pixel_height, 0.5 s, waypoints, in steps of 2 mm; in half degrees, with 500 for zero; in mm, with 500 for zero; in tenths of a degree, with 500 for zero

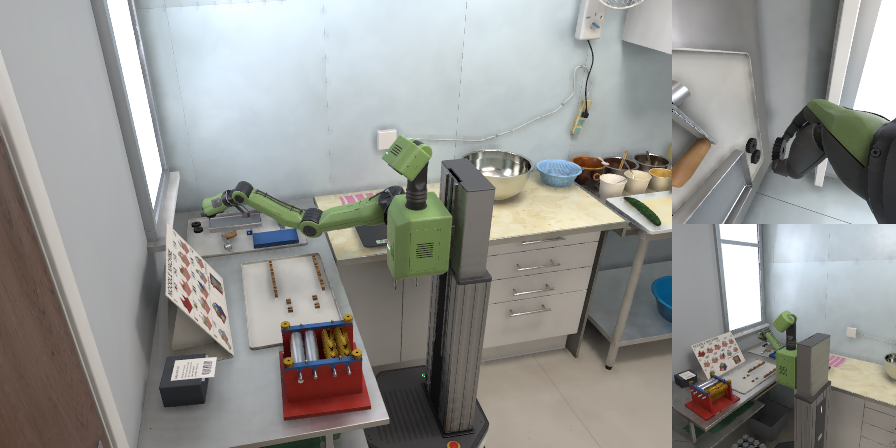R -532 1013 1923, -33 61 72, -91 0 -41, 17, tips 15 25 124, 16 69 125, 7 45 63, -10 43 56. Base. Camera 1973, -2 49 87, 100 3 0

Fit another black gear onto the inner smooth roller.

R210212480500500500484t502519495i502481495m500500500r500500500 B365498514
